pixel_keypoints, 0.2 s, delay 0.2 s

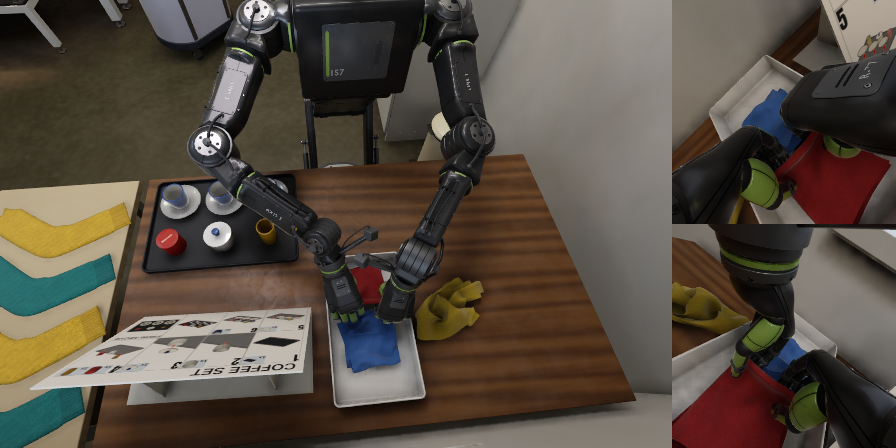R 45 195 762, 14 44 89, 30 84 -46, 21, tips 15 29 124, 21 65 125, 4 65 125, -12 65 122, -28 66 110. L 113 189 765, -6 12 99, 14 -98 12, 21, tips 15 -29 124, 21 -65 125, 4 -65 125, -12 -65 121, -28 -66 109. Base. Camera 802, 1 -44 -90

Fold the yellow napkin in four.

R512597495513600500520632490t500492500i500508500m500509500r500509500l500509500 L556620496546594498543629494t500509500i500492500m500492500r500491500l500490500 B500500500
